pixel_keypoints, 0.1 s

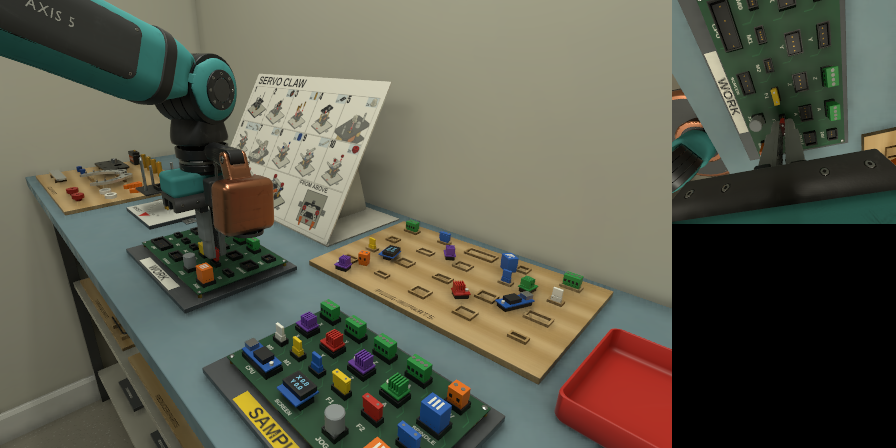R -179 35 622, 0 93 38, 75 -25 61, 6. Camera 313, 0 -93 -38

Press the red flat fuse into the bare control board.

R370429508373548510385543505
